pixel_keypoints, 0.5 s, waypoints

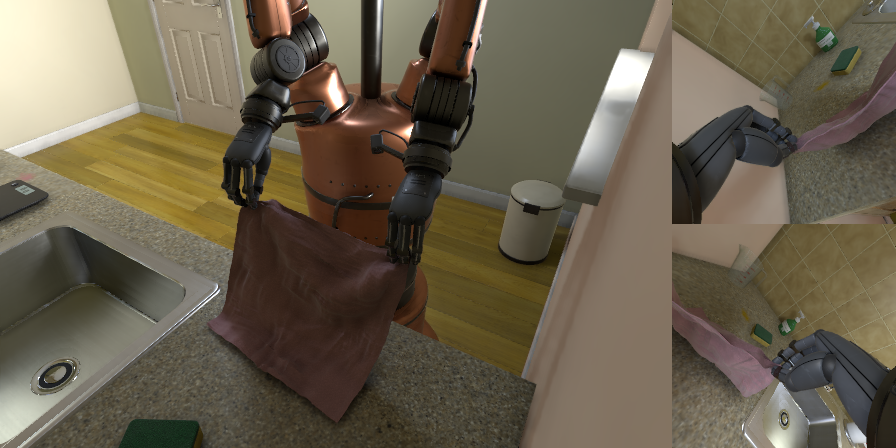R -128 -37 659, -4 91 42, -38 38 -85, 0, tips 13 37 102, 18 48 105, 3 48 104, -10 45 102. L 87 42 584, -4 90 43, 37 -39 84, 0, tips 13 -37 103, 19 -45 105, 3 -44 104, -11 -41 103. Camera 569, -3 -81 -58

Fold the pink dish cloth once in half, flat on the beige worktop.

R404299446407427431400430427t502512494i499491496m500498499r500500500 L572339396560488380557494373t502483491i498513494m500504498r500499500
